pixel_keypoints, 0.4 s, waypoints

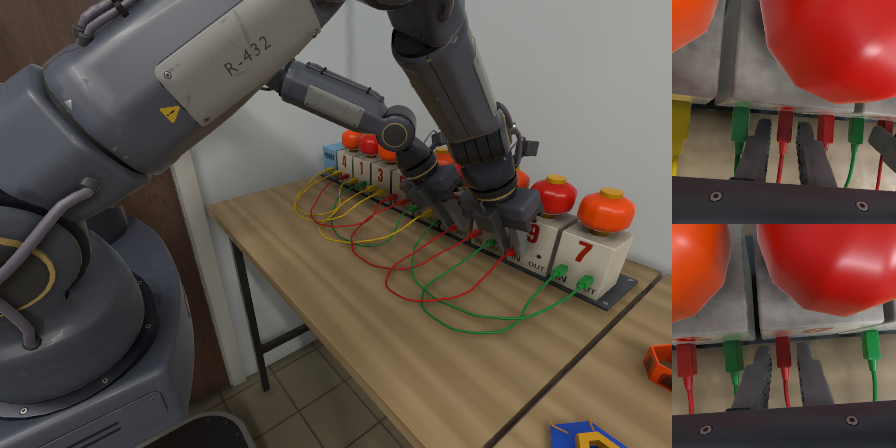R 306 37 606, 48 70 53, 55 23 -80, 21. L 236 -4 698, 57 75 33, 50 0 -86, 21. Base. Camera 379, -5 -89 -46

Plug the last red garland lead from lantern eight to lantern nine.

R648402395 L568379429608457431592459435
